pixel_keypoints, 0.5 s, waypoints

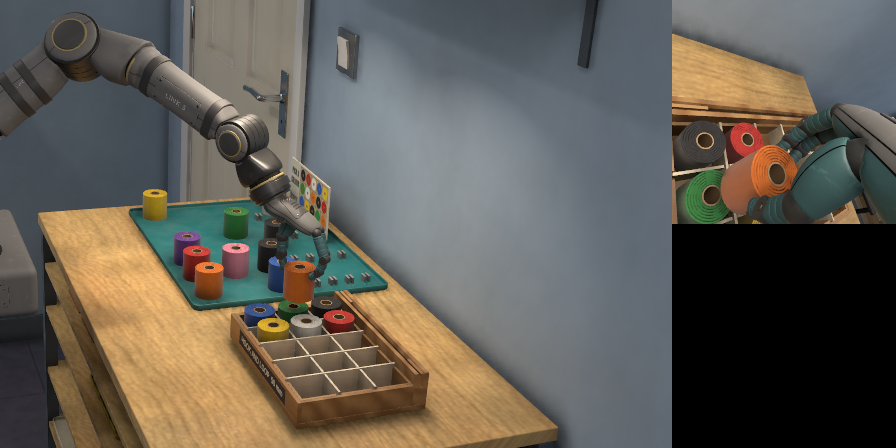R -54 67 1713, -8 93 35, 89 22 -40, 41, tips 13 11 105, 18 66 105, 3 65 105. Base. Camera 803, 7 -93 -35

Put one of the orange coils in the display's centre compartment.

R492502457472609457500621459t501517497i499490498m500493498 B500500500
